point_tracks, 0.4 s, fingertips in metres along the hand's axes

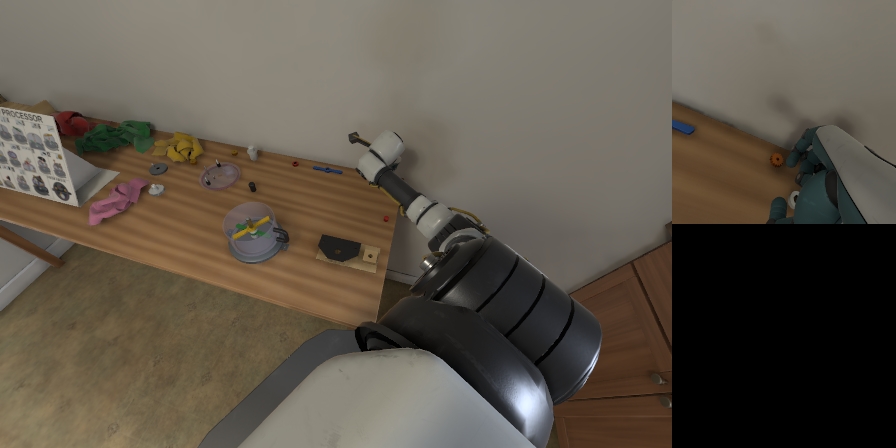R 142 -174 888, -13 55 83, 43 -72 54, 22, tips 17 21 106, 17 73 108, 6 43 74, -10 40 66, -21 39 59. Base. Head -43 53. Camera 690, 0 -61 -80
0: (385.8, 145.5, 0.789)
1: (373.5, 176.8, 0.877)
2: (377.7, 169.4, 0.900)
3 thumb: (0.017, 0.021, 0.106)
4 index: (0.017, 0.073, 0.108)
5 middle: (0.006, 0.043, 0.074)
6 ring: (-0.010, 0.040, 0.066)
7 little: (-0.021, 0.039, 0.059)
base: (0.000, 0.000, 0.000)
head: (-0.751, 0.918)

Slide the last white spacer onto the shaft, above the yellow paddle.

0: (386.0, 145.6, 0.790)
1: (373.7, 176.8, 0.878)
2: (377.9, 169.5, 0.901)
5 middle: (0.007, 0.044, 0.074)
7 little: (-0.022, 0.039, 0.059)
base: (-0.012, -0.015, 0.005)
head: (-0.749, 0.919)
